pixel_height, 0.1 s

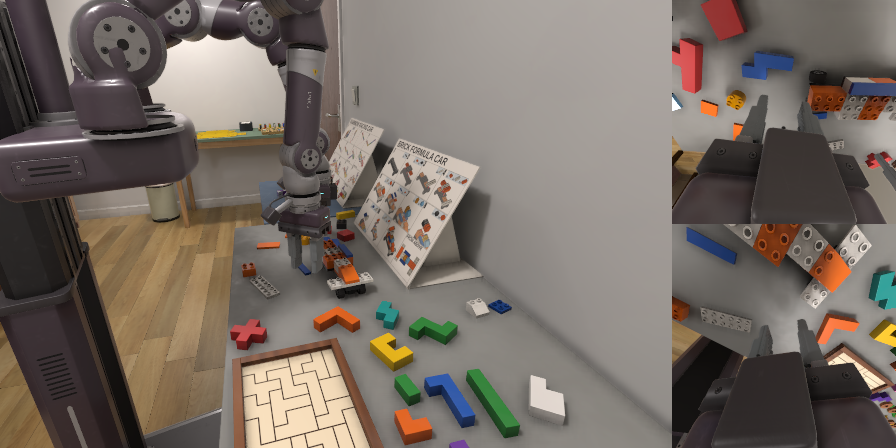R -72 358 695, -1 100 -1, 89 1 -45, 38. L -53 367 913, 0 100 0, 15 0 -99, 45. Base. Camera 447, -1 37 93, 100 3 0

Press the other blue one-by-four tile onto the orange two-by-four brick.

R303257080500523500500 L309223074500508500500 B500500500
